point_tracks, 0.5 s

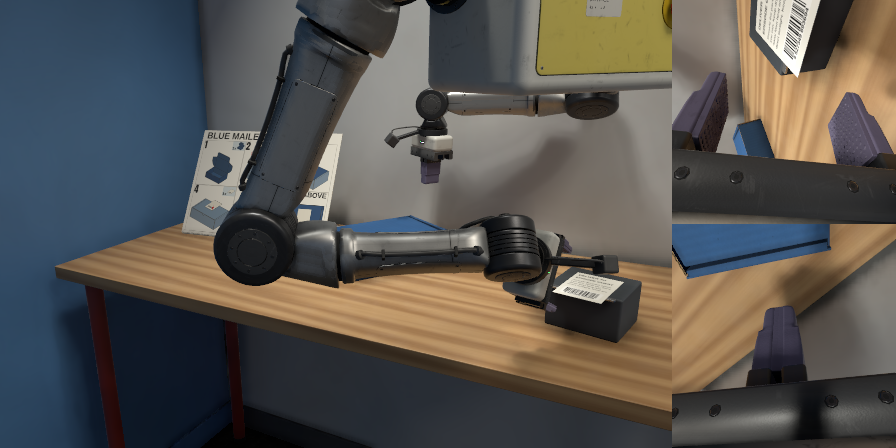R 221 -108 1344, 0 96 30, -45 -26 86, 0. L 327 79 873, 59 27 76, -30 95 -10, 82. Camera 437, -2 -96 -27
0: (431.5, 125.8, 1.309)
1: (431.5, 177.8, 1.335)
2: (426.5, 176.2, 1.353)
10: (521.9, 257.1, 0.782)
11: (539.6, 306.8, 0.868)
12: (557.1, 242.8, 0.878)

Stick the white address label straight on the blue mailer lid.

0: (431.7, 125.8, 1.309)
1: (431.7, 177.9, 1.335)
2: (426.7, 176.2, 1.353)
10: (543.8, 306.9, 0.807)
11: (571.3, 307.7, 0.899)
12: (575.2, 283.2, 0.894)
